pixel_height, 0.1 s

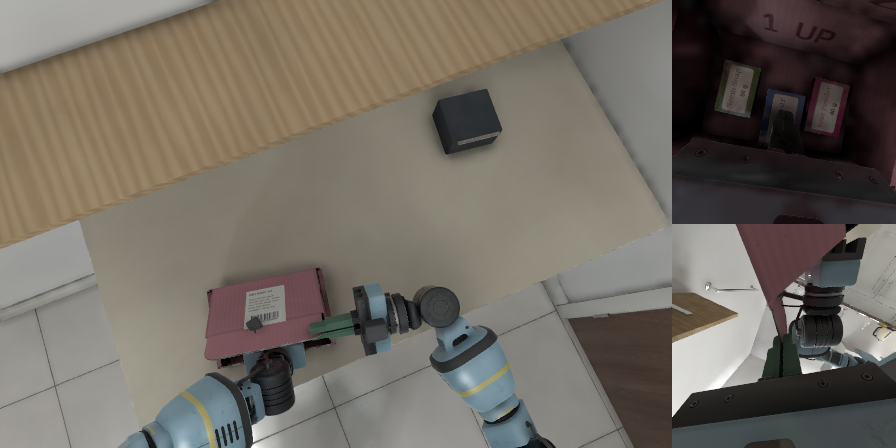R -26 836 22, -98 0 -20, 16 58 -80, 2. L -114 1033 19, -7 90 42, 98 -1 18, 0. Base. Camera 1069, 1 97 24, 100 -1 0

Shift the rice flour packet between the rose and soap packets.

R316329232500501498499 L276329030502498501501 B500500500
